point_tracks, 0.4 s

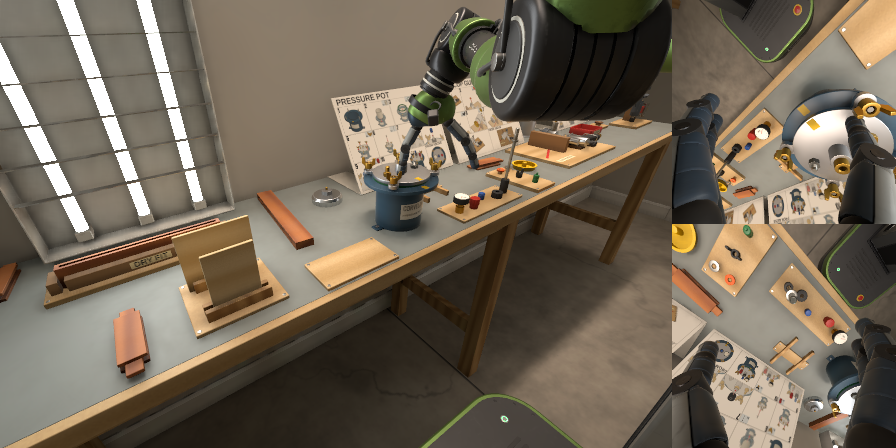R 453 -304 867, 3 87 50, -15 50 -85, 126, tips 0 -80 142, 12 79 144, -12 79 144. L 214 -126 695, 23 87 44, -93 7 36, 126, tips 0 76 145, 12 -74 147, -12 -74 147. Base. Camera 428, -4 -87 -50
0: (516.5, 57.7, 0.807)
1: (497.9, 103.2, 0.929)
2: (514.4, 114.2, 0.805)
3: (0.000, -0.080, 0.142)
4: (0.012, 0.079, 0.144)
5: (-0.012, 0.079, 0.144)
10: (429.8, 105.8, 0.643)
11: (401.3, 168.1, 0.722)
12: (472.9, 159.0, 0.669)
13: (0.000, 0.076, 0.145)
14: (0.012, -0.074, 0.147)
15: (-0.012, -0.074, 0.147)
base: (0.000, 0.000, 0.000)

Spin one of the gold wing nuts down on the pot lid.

0: (516.7, 57.6, 0.806)
1: (498.0, 103.1, 0.929)
2: (514.6, 114.1, 0.804)
10: (423.9, 109.4, 0.618)
11: (395.2, 173.6, 0.696)
12: (469.1, 164.3, 0.643)
13: (0.000, 0.073, 0.147)
14: (0.012, -0.074, 0.146)
15: (-0.012, -0.073, 0.147)
